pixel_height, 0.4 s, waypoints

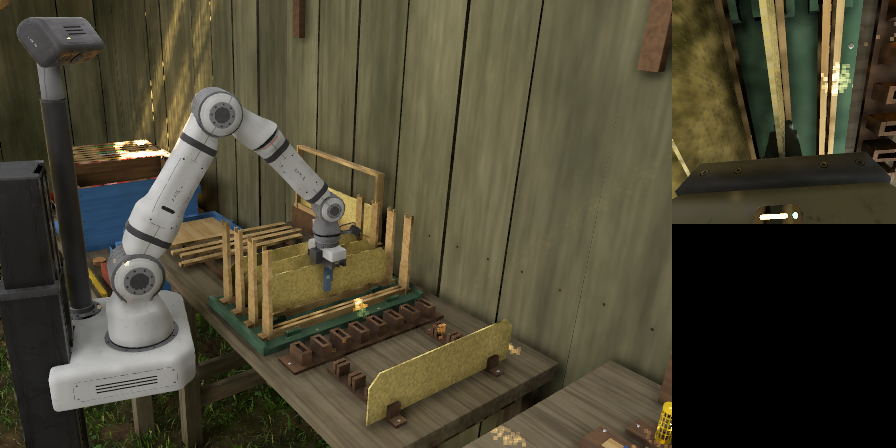R -4 680 1372, 0 100 0, 59 0 -81, 2. Base. Camera 748, 1 34 94, 100 -3 0

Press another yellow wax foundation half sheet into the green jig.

R325286064501501500522 B500500500
